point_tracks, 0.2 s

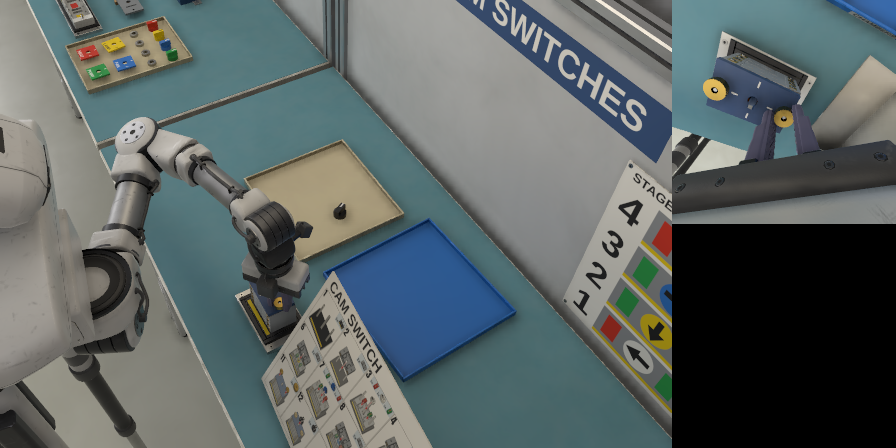R -106 146 1243, 0 64 77, 93 29 -24, 21. Base. Camera 1153, 0 -63 -77
0: (273.8, 263.1, 1.150)
1: (268.7, 297.1, 1.248)
2: (288.4, 304.1, 1.238)
base: (0.000, 0.000, 0.000)

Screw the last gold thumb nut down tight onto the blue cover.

0: (273.9, 263.4, 1.151)
1: (272.8, 294.4, 1.253)
2: (284.4, 307.3, 1.235)
